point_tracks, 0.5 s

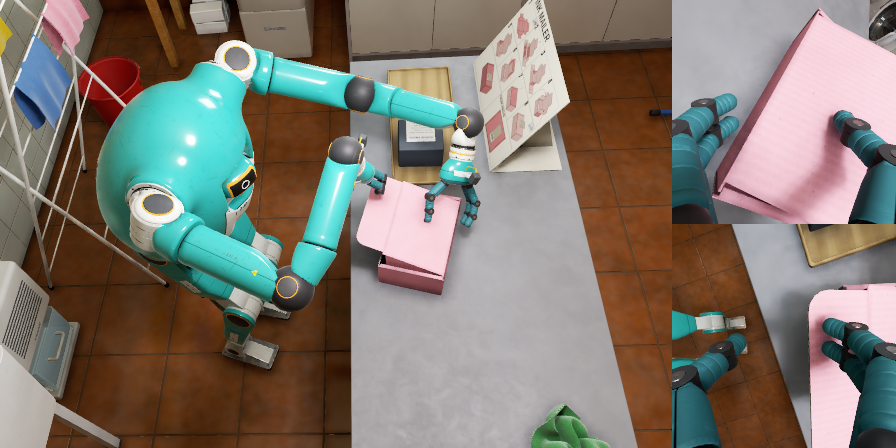R 60 -100 1525, 17 20 97, 96 19 -21, 70, tips 0 -44 146, 12 43 147, -12 44 146. L 274 -14 1530, -16 96 25, -94 -6 -35, 88, tips 0 55 145, 12 -50 147, -12 -51 147. Base. Camera 1386, -7 -54 -84
0: (352.9, 168.2, 1.409)
1: (342.1, 178.7, 1.534)
2: (378.0, 185.4, 1.515)
3: (0.000, -0.044, 0.146)
4: (0.012, 0.043, 0.147)
5: (-0.012, 0.044, 0.146)
10: (457.5, 169.2, 1.500)
11: (427.7, 215.8, 1.512)
12: (466.6, 218.7, 1.549)
13: (0.000, 0.055, 0.145)
14: (0.012, -0.050, 0.147)
15: (-0.012, -0.051, 0.147)
base: (0.000, 0.000, 0.000)

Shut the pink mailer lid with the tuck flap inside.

0: (348.0, 185.8, 1.472)
1: (340.7, 194.9, 1.599)
2: (374.9, 200.8, 1.575)
4: (0.012, 0.042, 0.146)
5: (-0.012, 0.043, 0.146)
10: (455.9, 172.7, 1.513)
11: (427.5, 219.2, 1.525)
12: (464.1, 221.5, 1.562)
13: (0.000, 0.050, 0.146)
14: (0.012, -0.051, 0.147)
